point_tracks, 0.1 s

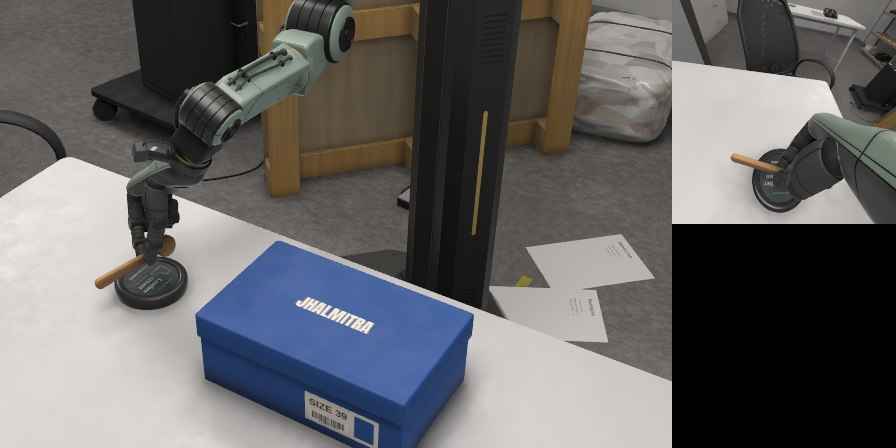R -287 41 1528, -12 97 21, -57 -24 78, 0, tips 20 46 148, 22 68 150, 8 54 76, -14 51 67. Camera 1000, 0 -81 -58
0: (152.1, 172.7, 1.503)
1: (148.6, 251.9, 1.520)
2: (143.0, 248.5, 1.536)
3: (0.020, 0.046, 0.148)
4: (0.022, 0.068, 0.150)
5: (0.008, 0.054, 0.076)
6: (-0.014, 0.051, 0.067)

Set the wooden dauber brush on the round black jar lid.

0: (151.6, 175.8, 1.509)
1: (148.5, 254.7, 1.527)
2: (142.8, 251.3, 1.542)
3: (0.022, 0.061, 0.143)
4: (0.024, 0.052, 0.144)
6: (-0.014, 0.050, 0.068)
